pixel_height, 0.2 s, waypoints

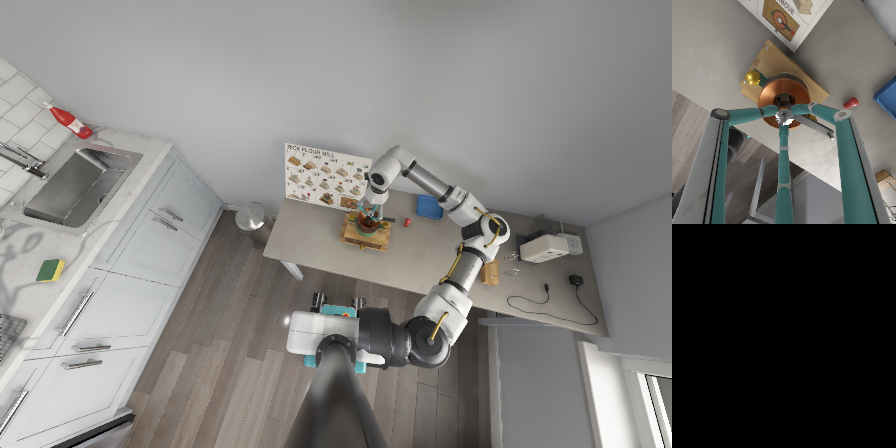R 145 861 431, 0 100 -1, 100 0 -9, 21, tips 0 -16 198, 15 9 199, -14 8 199. Base. Camera 1076, 0 91 41, 100 0 0

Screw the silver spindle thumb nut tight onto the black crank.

R370213215500579499485t500520493i474485489m527486488 B500500500
